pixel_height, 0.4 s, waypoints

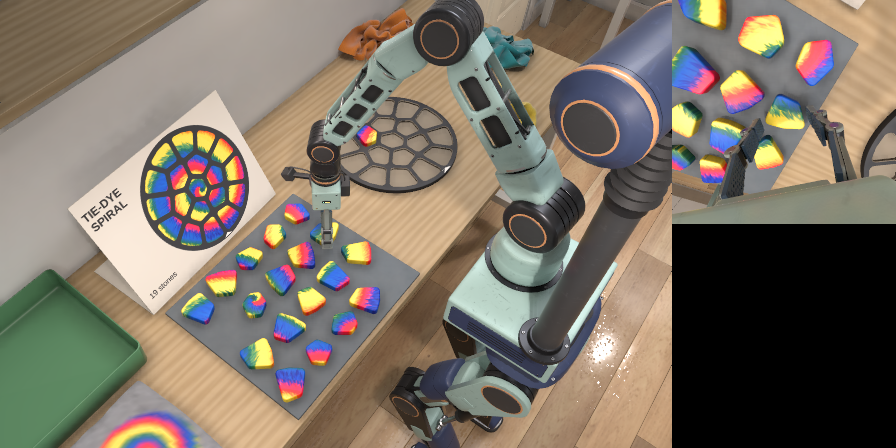R -18 1177 870, 0 100 0, -4 0 100, 75. Base. Camera 1224, 0 80 60, 100 0 0

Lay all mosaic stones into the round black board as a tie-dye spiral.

R326229038500501500499 B499500500
